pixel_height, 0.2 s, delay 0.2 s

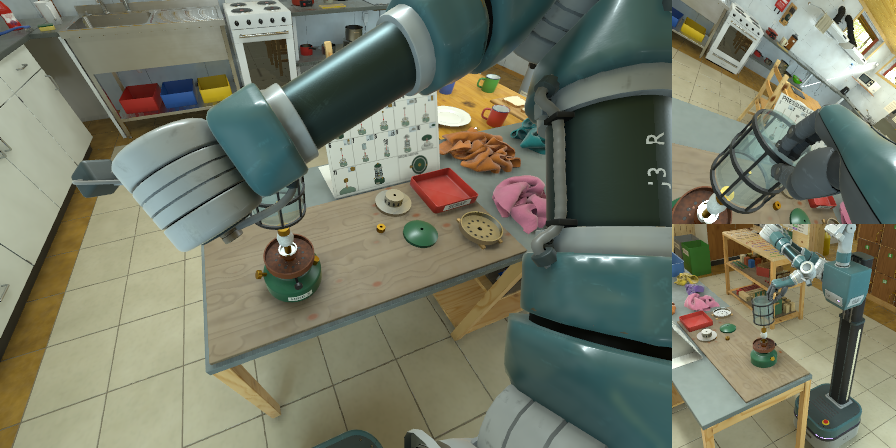R -109 262 320, 2 92 39, 3 -40 92, 0, tips 15 42 123, 23 53 125, 7 53 125, -10 43 56, -22 41 51. Base. Head -20 48. Camera 625, 0 74 67, 100 0 0

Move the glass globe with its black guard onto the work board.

R258137434501500500500t508547466i494474484m496474481r500500500l501499501 B500500500
